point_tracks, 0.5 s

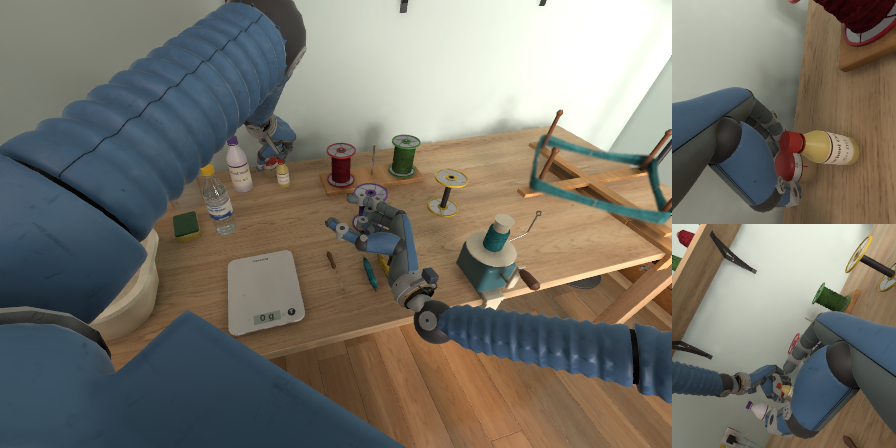R 24 -29 750, -87 -42 26, 48 -60 64, 48, tips 27 24 198, 27 126 200, 11 70 120, -18 65 107. L -240 -232 1121, -44 45 78, -53 58 -63, 60, tips 27 -30 198, 42 -114 200, 11 -116 200, -18 -65 107. Head 30 42. Camera 644, 0 -74 -68
0: (390.5, 232.3, 0.719)
1: (338.4, 219.3, 0.728)
2: (351.4, 203.1, 0.772)
3: (0.027, 0.024, 0.198)
4: (0.027, 0.126, 0.200)
5: (0.011, 0.070, 0.120)
6: (-0.018, 0.065, 0.107)
10: (278.4, 136.8, 1.028)
11: (261.2, 163.9, 1.096)
12: (275.7, 154.1, 1.146)
13: (0.027, -0.030, 0.198)
14: (0.042, -0.114, 0.200)
15: (0.011, -0.116, 0.200)
16: (-0.018, -0.065, 0.107)
head: (0.524, 0.733)

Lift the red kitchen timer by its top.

3: (0.027, 0.023, 0.198)
6: (-0.018, 0.065, 0.106)
10: (278.5, 137.0, 1.028)
11: (262.9, 162.9, 1.102)
12: (274.2, 155.3, 1.141)
13: (0.027, -0.033, 0.197)
14: (0.042, -0.110, 0.199)
15: (0.011, -0.109, 0.199)
